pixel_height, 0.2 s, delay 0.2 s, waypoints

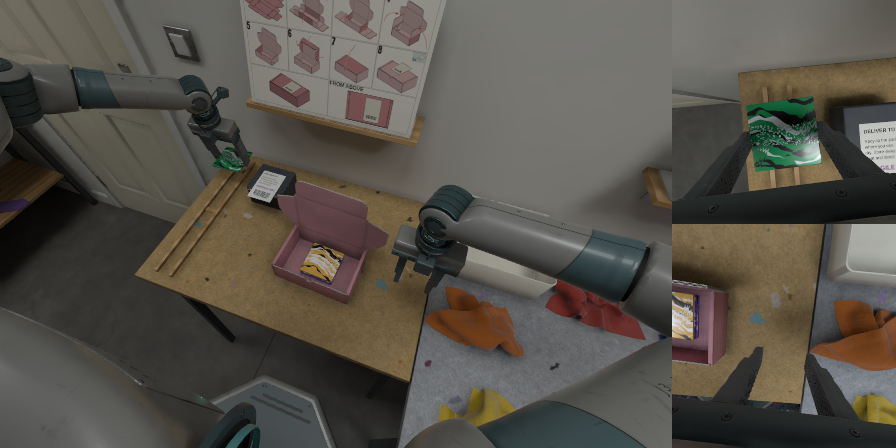R 183 649 299, 0 100 0, 92 0 -40, 60. L -330 693 749, 6 98 20, 96 0 -29, 94. Base. Camera 791, 1 82 58, 100 -1 0

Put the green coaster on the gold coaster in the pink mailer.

R412281143502501499500 L231198108500498499491 B500500500
